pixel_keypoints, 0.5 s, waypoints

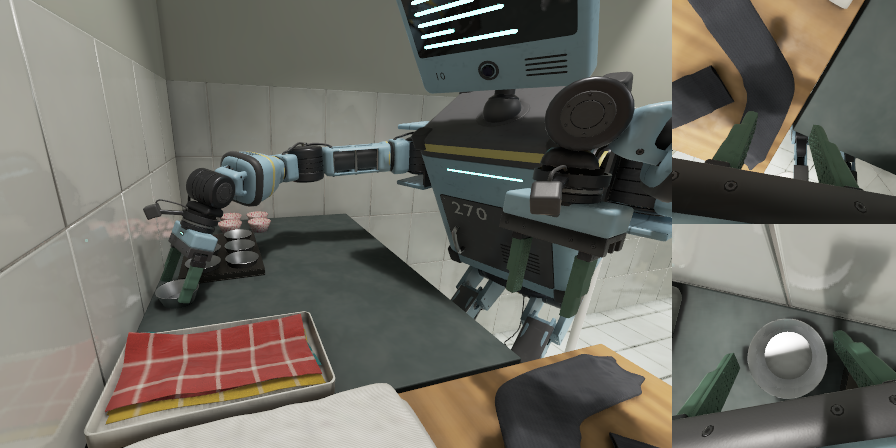R -322 124 639, -34 94 0, -68 -24 69, 99. L 254 86 394, -3 95 30, -51 -27 82, 55. Base. Camera 357, 3 -95 -30

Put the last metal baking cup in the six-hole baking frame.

R360509501351609505332577498
